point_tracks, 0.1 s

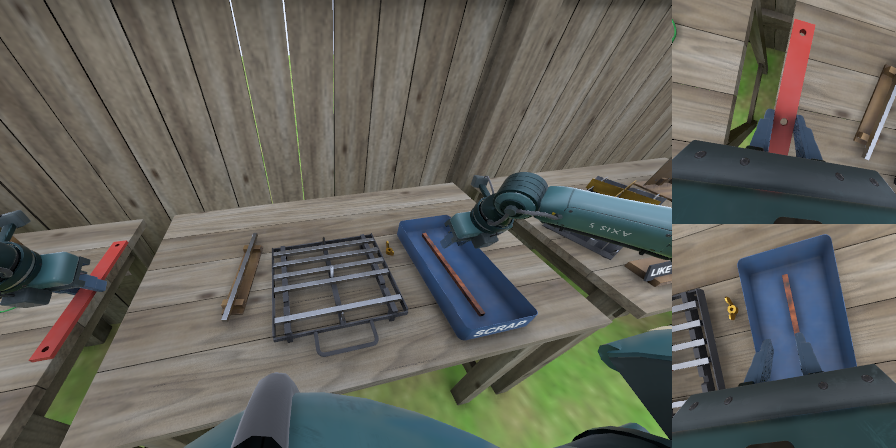R 286 43 582, -9 43 90, 98 -13 16, 32. L -475 121 456, -8 43 90, 98 -13 16, 28. Base. Head -13 40. Camera 522, 0 -76 -64
0: (484.1, 218.7, 0.474)
1: (442.6, 242.3, 0.578)
2: (461.6, 239.2, 0.586)
10: (16.3, 270.4, 0.348)
11: (100.5, 284.1, 0.459)
12: (72.1, 288.5, 0.452)
base: (0.000, 0.000, 0.000)
head: (-0.220, 0.700)

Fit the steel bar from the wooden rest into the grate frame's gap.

0: (466.0, 214.8, 0.464)
1: (426.4, 239.6, 0.567)
2: (445.9, 237.0, 0.576)
10: (15.4, 269.9, 0.347)
11: (91.9, 285.0, 0.456)
12: (79.9, 286.8, 0.453)
